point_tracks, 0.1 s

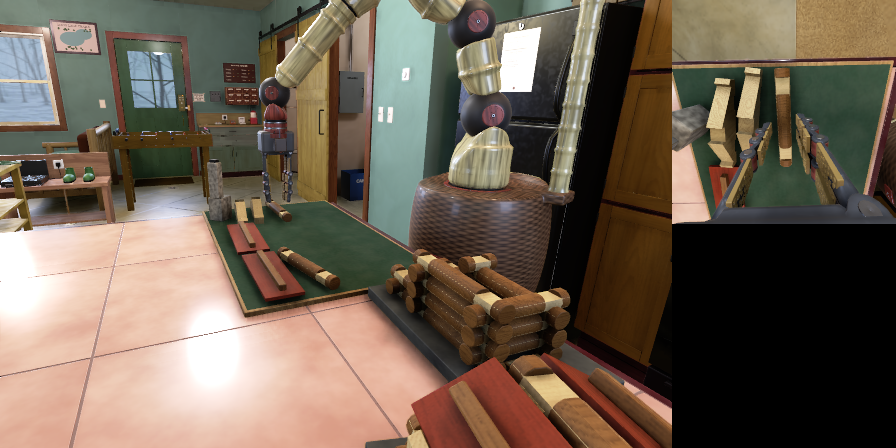R -169 -85 1145, -2 95 30, 91 -11 41, 39. Camera 331, 1 -95 -30
0: (275.3, 151.6, 1.109)
1: (266.4, 194.4, 1.133)
2: (286.2, 192.7, 1.157)

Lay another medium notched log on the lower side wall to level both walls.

0: (275.3, 153.6, 1.111)
1: (266.5, 196.3, 1.135)
2: (286.3, 194.6, 1.159)
